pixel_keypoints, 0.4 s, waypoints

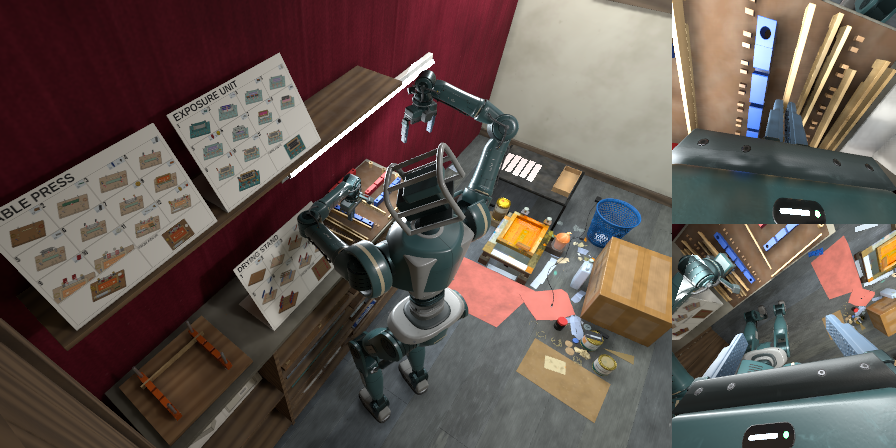R 301 -335 1556, 1 67 74, 84 -40 35, 110. L 68 -31 1867, 2 67 75, -57 62 -54, 5. Base. Camera 1430, -1 -67 -74

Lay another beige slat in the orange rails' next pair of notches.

R584322500 L519441451519474455519471452 B500500500
